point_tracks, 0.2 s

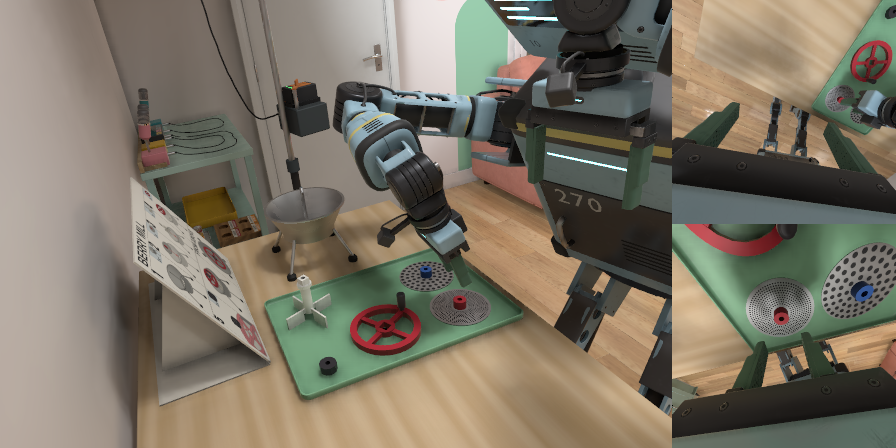R 218 86 878, 45 75 49, -28 -40 87, 44. L 292 -48 582, 14 88 45, -56 -30 77, 110. Base. Camera 1442, -14 -89 -45
0: (432.2, 221.0, 0.820)
1: (464.9, 279.7, 0.850)
2: (447.3, 262.2, 0.906)
10: (588.7, 81.3, 0.528)
11: (531.8, 171.0, 0.632)
12: (635.3, 197.2, 0.532)
base: (0.000, 0.000, 0.000)

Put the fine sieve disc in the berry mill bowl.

0: (432.4, 222.9, 0.821)
1: (464.9, 281.5, 0.852)
2: (447.3, 263.9, 0.908)
10: (588.8, 81.4, 0.528)
11: (531.8, 171.1, 0.632)
12: (635.4, 197.3, 0.532)
